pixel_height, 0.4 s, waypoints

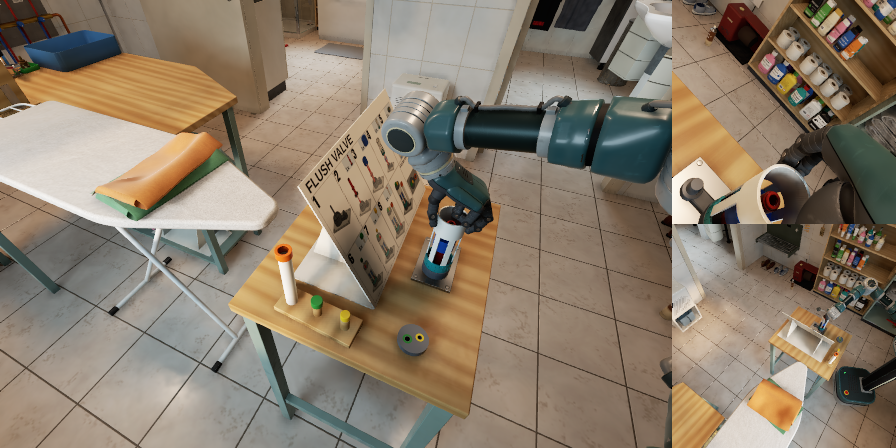R 217 420 429, 0 100 -1, 98 -1 -18, 48, tips 12 14 124, 24 79 125, 6 76 125, -10 43 56, -22 42 51. Base. Head -3 45. Camera 577, 0 70 71, 100 0 0

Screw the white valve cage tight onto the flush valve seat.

R451220156501525500485t511521497i499489499m500492498r500500500l500500500 B500500500 E501500
